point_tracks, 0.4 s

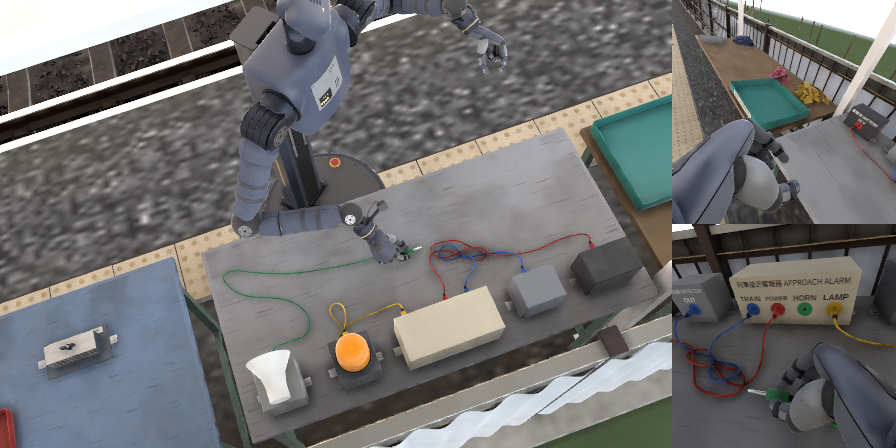R 215 84 2022, 72 14 68, 22 89 -41, 3, tips 16 33 124, 16 59 125, 7 45 64, -10 42 57, -22 41 52. L 472 -464 1991, 10 95 30, -99 8 6, 13, tips 15 -27 124, 15 -67 125, 7 -44 74, -10 -40 66, -21 -39 60. Base. Camera 1930, -9 -40 -91
0: (379.1, 246.1, 1.940)
1: (404.4, 247.1, 2.027)
2: (406.4, 254.0, 2.018)
3: (0.016, 0.033, 0.124)
4: (0.016, 0.059, 0.125)
5: (0.007, 0.045, 0.064)
6: (-0.010, 0.042, 0.057)
7: (-0.022, 0.041, 0.052)
10: (490.9, 27.5, 1.954)
11: (486.4, 69.4, 1.992)
12: (497.4, 68.3, 1.990)
13: (0.015, -0.027, 0.124)
14: (0.015, -0.067, 0.125)
15: (0.007, -0.044, 0.074)
16: (-0.010, -0.040, 0.066)
17: (-0.021, -0.039, 0.060)
base: (0.000, 0.000, 0.000)

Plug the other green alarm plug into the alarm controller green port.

0: (379.0, 244.3, 1.930)
1: (405.0, 247.4, 2.015)
2: (406.3, 253.4, 2.007)
3: (0.017, 0.038, 0.123)
4: (0.017, 0.054, 0.124)
6: (-0.011, 0.042, 0.057)
7: (-0.021, 0.041, 0.052)
10: (491.0, 27.5, 1.954)
11: (486.4, 69.4, 1.992)
12: (497.4, 68.3, 1.990)
13: (0.015, -0.028, 0.124)
15: (0.006, -0.044, 0.074)
16: (-0.010, -0.040, 0.065)
